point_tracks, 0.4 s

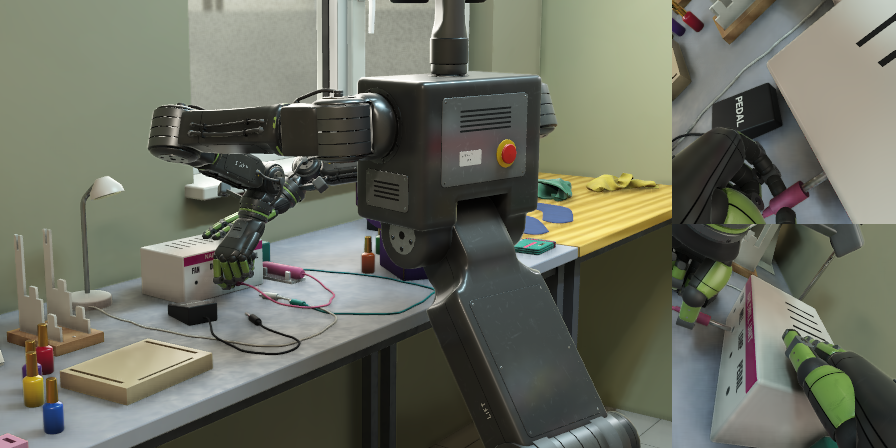R -177 62 2274, -18 98 0, -86 -16 -48, 30, tips 55 104 75, 27 142 99, 5 154 101, -17 145 97, -40 123 86. L -193 126 2109, 12 94 33, 62 -33 71, 2, tips 18 -34 106, 18 -58 107, 7 -45 63, -10 -42 56, -22 -42 50. Base. Camera 573, 0 -98 -20
0: (261.8, 196.8, 2.274)
1: (262.0, 254.1, 2.286)
2: (240.9, 250.7, 2.262)
3: (0.055, 0.104, 0.075)
4: (0.027, 0.142, 0.099)
5: (0.005, 0.154, 0.101)
6: (-0.017, 0.145, 0.097)
7: (-0.040, 0.123, 0.086)
10: (227.2, 230.1, 2.069)
11: (240.7, 285.0, 2.117)
12: (232.9, 289.2, 2.101)
13: (0.018, -0.034, 0.106)
14: (0.018, -0.058, 0.107)
15: (0.007, -0.045, 0.063)
16: (-0.010, -0.042, 0.056)
17: (-0.022, -0.042, 0.050)
base: (0.000, 0.000, 0.000)

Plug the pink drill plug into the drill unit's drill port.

0: (260.3, 207.0, 2.273)
1: (263.5, 263.6, 2.284)
2: (248.7, 263.1, 2.267)
4: (0.023, 0.141, 0.100)
5: (0.009, 0.131, 0.120)
6: (-0.013, 0.125, 0.115)
10: (223.6, 229.3, 2.076)
11: (236.7, 284.2, 2.122)
12: (229.7, 288.0, 2.108)
13: (0.018, -0.040, 0.103)
14: (0.019, -0.052, 0.104)
16: (-0.011, -0.042, 0.056)
